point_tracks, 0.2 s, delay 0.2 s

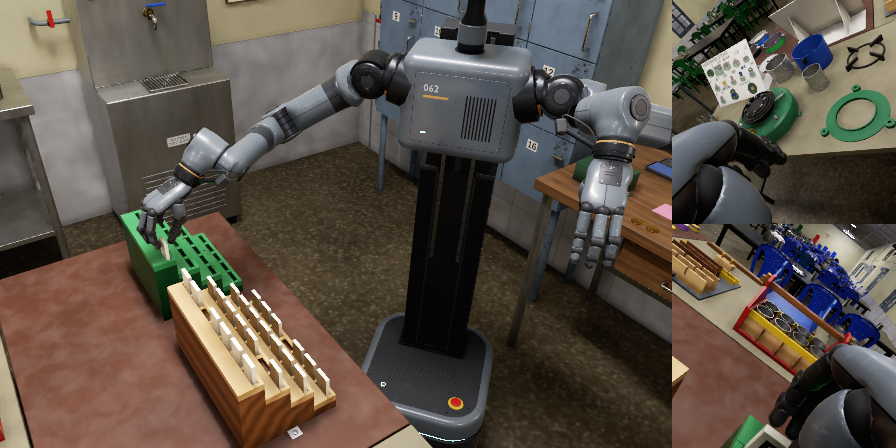R -377 34 1284, -12 89 44, -79 18 -58, 17, tips 17 30 123, 25 63 125, 6 64 125, -13 40 66. L 422 24 1002, -1 83 56, 32 -53 79, 96, tips 17 13 122, 29 -106 123, 6 -107 125, -18 -107 121. Camera 954, 1 -83 -56
0: (162.4, 188.2, 1.232)
1: (170.8, 236.9, 1.295)
2: (154.5, 240.2, 1.273)
3: (0.017, 0.030, 0.123)
4: (0.025, 0.063, 0.125)
5: (0.006, 0.064, 0.125)
6: (-0.013, 0.040, 0.066)
10: (600.6, 175.5, 0.935)
11: (581.5, 219.2, 1.048)
12: (582.5, 256.3, 0.956)
13: (0.017, 0.013, 0.122)
14: (0.029, -0.106, 0.123)
15: (0.006, -0.107, 0.125)
16: (-0.018, -0.107, 0.121)

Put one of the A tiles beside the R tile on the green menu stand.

0: (168.7, 183.0, 1.201)
1: (176.2, 233.2, 1.264)
2: (159.6, 236.2, 1.243)
4: (0.025, 0.064, 0.125)
5: (0.006, 0.063, 0.124)
10: (600.8, 175.5, 0.935)
11: (581.6, 219.2, 1.048)
12: (582.6, 256.3, 0.956)
